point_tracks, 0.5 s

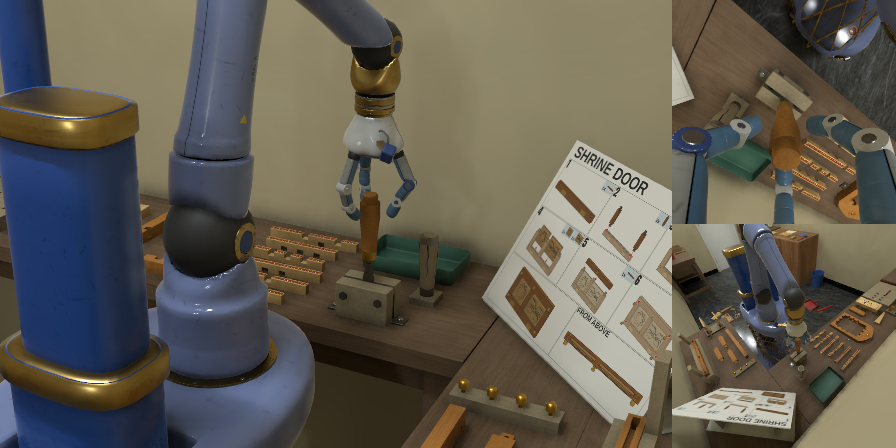R 54 -28 1474, -2 92 39, -94 -14 30, 49, tips 0 -32 146, 27 16 147, -29 17 146. Base. Camera 723, 1 -92 -38
0: (372.9, 130.0, 1.427)
1: (392.0, 208.0, 1.464)
2: (349.1, 201.9, 1.484)
3: (0.000, -0.032, 0.146)
4: (0.027, 0.016, 0.147)
5: (-0.029, 0.017, 0.146)
base: (0.000, 0.000, 0.000)

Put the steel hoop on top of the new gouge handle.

0: (392.5, 89.2, 1.419)
1: (411.2, 169.1, 1.453)
2: (368.5, 163.0, 1.477)
4: (0.028, 0.017, 0.146)
5: (-0.028, 0.016, 0.146)
